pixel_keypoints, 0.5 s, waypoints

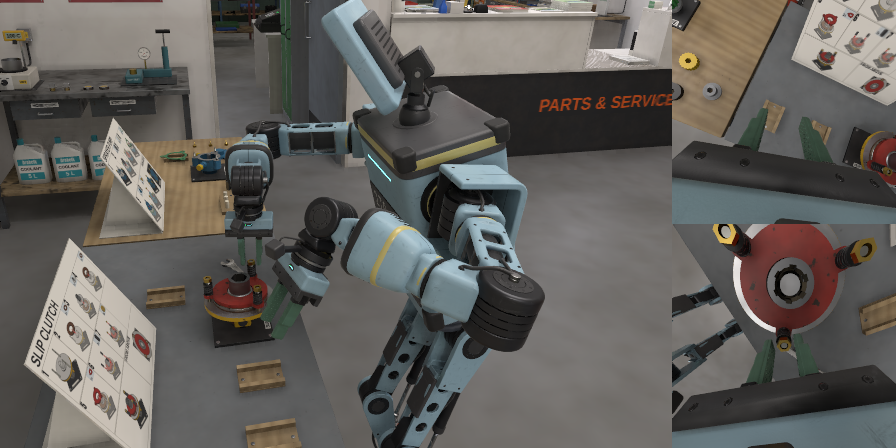R -208 87 1425, -2 90 44, -100 0 -6, 27. L -108 172 1008, -48 86 17, -44 -41 80, 45. Base. Camera 855, 2 -90 -44

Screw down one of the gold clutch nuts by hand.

R413485500419545512409557487 L470559500
